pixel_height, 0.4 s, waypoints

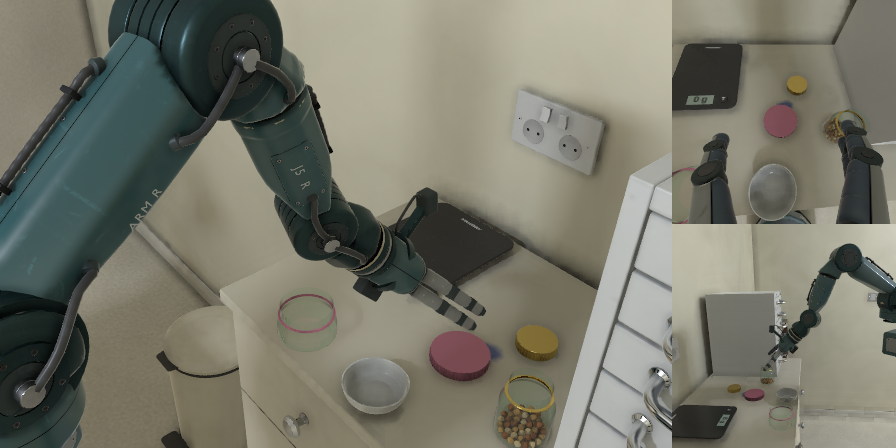R 114 526 629, 58 72 38, 61 -8 -79, 106, tips 0 -64 122, 10 62 123, -10 62 123. Camera 681, 0 57 82, 100 0 0

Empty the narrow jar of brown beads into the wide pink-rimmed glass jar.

R471355123516548485500t500500500i500500500m500500500
